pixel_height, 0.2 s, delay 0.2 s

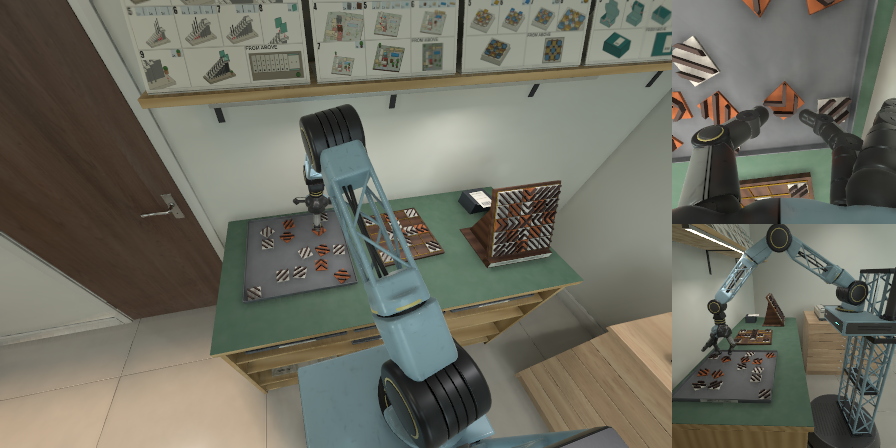R -83 854 805, 0 100 0, 0 0 100, 41, tips 0 -33 176, 30 124 158, 0 31 178, -30 124 158. Base. Head -14 47. Camera 920, 0 73 68, 100 0 0

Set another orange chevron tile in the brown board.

R318224049500499500500t500500500i500501499m500500500r500501499 B500500500
